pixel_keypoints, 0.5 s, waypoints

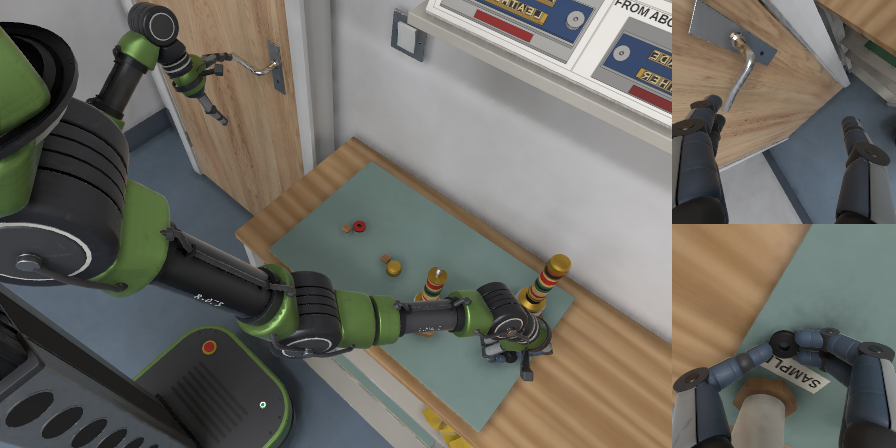R 359 271 964, 7 56 83, -100 -1 9, 23, tips 0 -20 130, 12 19 131, -12 19 130. L -268 -321 1108, 38 -3 92, -2 100 4, 126, tips 0 75 145, 12 -74 147, -12 -74 147. Base. Camera 1775, -2 -56 -83

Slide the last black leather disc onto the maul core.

R686663502677694502665693501t500511494i500491495m500492496 L353277500 B500500500
